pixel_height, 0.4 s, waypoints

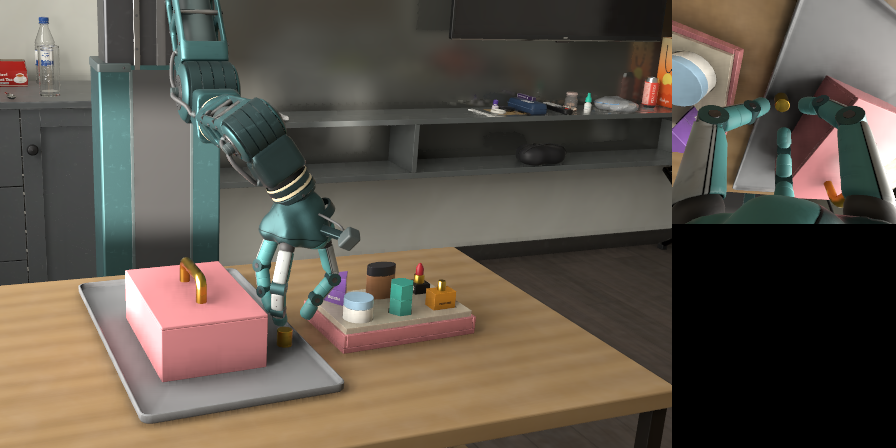R -43 457 1112, -9 99 -7, -95 -10 -29, 39, tips 0 -28 152, 24 14 153, -24 14 152. Base. Camera 514, 1 29 96, 100 -5 0

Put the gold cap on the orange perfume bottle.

R285317042500500500499t500501500i498499499m500500500 B500500500
